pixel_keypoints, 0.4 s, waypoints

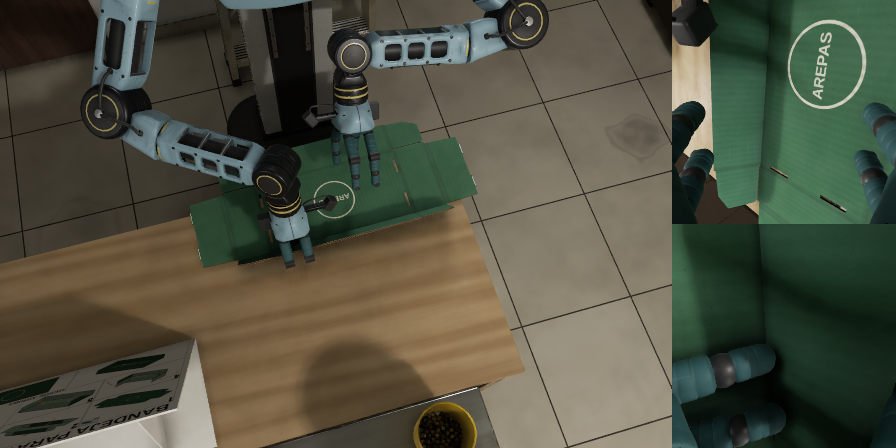R -76 55 1230, 10 65 76, 25 72 -65, 8, tips 19 -12 106, 19 12 107, -19 12 107, -19 -7 101. L 36 -104 1203, 6 86 50, -30 -46 83, 102, tips 19 59 131, 19 -59 131, -19 -59 131, -19 59 131. Base. Camera 1165, 0 -36 -93

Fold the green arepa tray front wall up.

R448468511458534501461544504t500506496i500486489m500486488r500506498 L515325500508399498528434502i500500500m500500500r500500500 B500500500
